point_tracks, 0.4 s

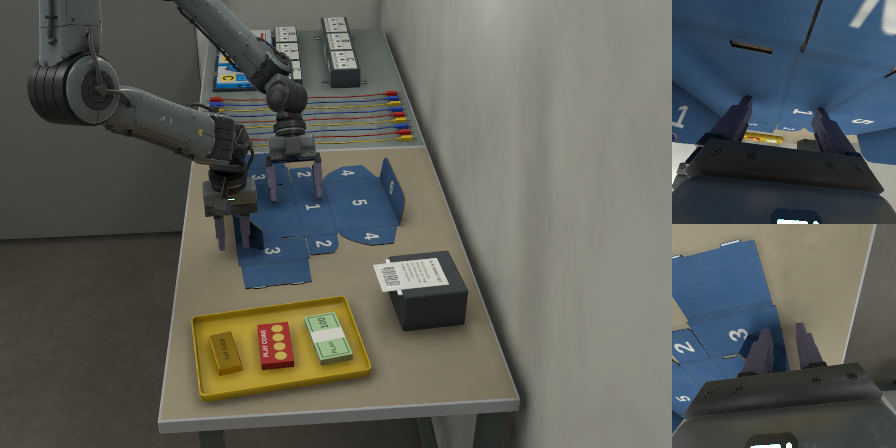R -194 31 1534, 0 83 56, -99 9 -14, 34. L -83 -61 1699, 10 99 -9, 99 -9 13, 84. Base. Camera 913, 0 -83 -56
0: (228.1, 185.2, 1.467)
1: (246.8, 238.1, 1.538)
2: (218.2, 240.8, 1.530)
10: (289.9, 137.7, 1.709)
11: (319.9, 191.8, 1.706)
12: (270.5, 196.0, 1.692)
base: (0.000, 0.000, 0.000)

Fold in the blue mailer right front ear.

0: (227.7, 171.9, 1.506)
1: (239.5, 224.7, 1.575)
2: (224.5, 226.1, 1.571)
10: (288.0, 140.6, 1.714)
11: (317.9, 194.7, 1.713)
12: (268.4, 198.8, 1.699)
